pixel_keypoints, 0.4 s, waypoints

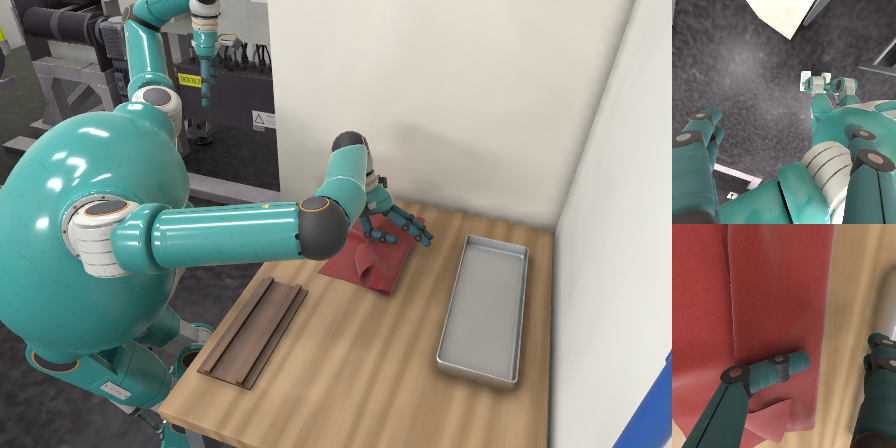R 115 45 1094, 37 83 42, 85 -12 -51, 59, tips 0 15 128, 12 91 138, -12 91 138. L -316 -331 1237, -11 81 58, 14 59 -80, 126, tips 0 75 145, 12 -74 147, -12 -74 147. Base. Camera 1583, 1 -80 -60

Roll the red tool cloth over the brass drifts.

R530460502532532503567526500t500499501i500500500m500500500 L370225500 B500500500
